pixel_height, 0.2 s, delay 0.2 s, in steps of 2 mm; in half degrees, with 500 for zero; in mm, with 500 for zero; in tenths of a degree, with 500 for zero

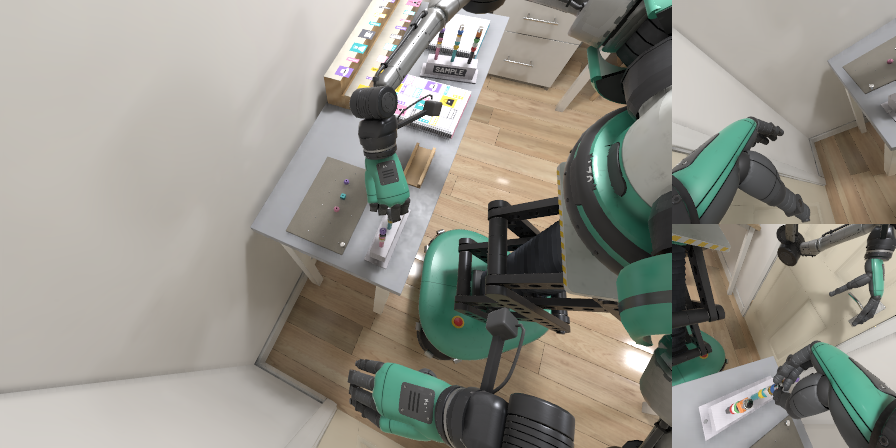R 63 576 280, 0 100 0, 23 0 -97, 3, tips 15 37 124, 24 56 125, 7 54 125, -10 40 59, -21 40 54. L 42 521 -38, 0 100 0, 98 0 -22, 96, tips 15 12 123, 21 -106 124, 4 -106 125, -13 -107 122, -28 -104 102. Base. Camera 1537, -9 92 39, 100 10 0

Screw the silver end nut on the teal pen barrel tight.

R392206481500582500497t501509497i499496498m500497499r500501497l500501498 L396377508 B500500500
